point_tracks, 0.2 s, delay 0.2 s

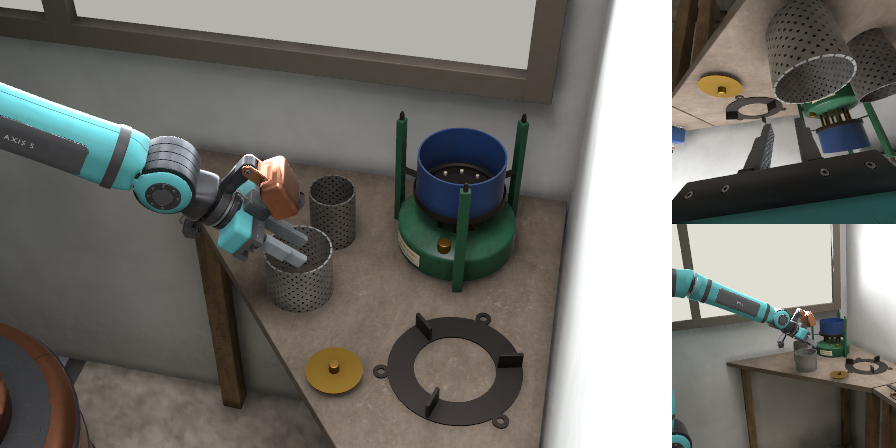R -57 36 1467, 78 46 43, 1 -70 72, 30. Camera 1184, -2 -72 -70
0: (228.4, 209.4, 1.415)
1: (295.3, 260.0, 1.449)
2: (296.6, 235.6, 1.485)

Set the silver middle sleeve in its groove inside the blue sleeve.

0: (226.1, 217.6, 1.424)
1: (292.5, 267.9, 1.458)
2: (294.0, 243.4, 1.494)
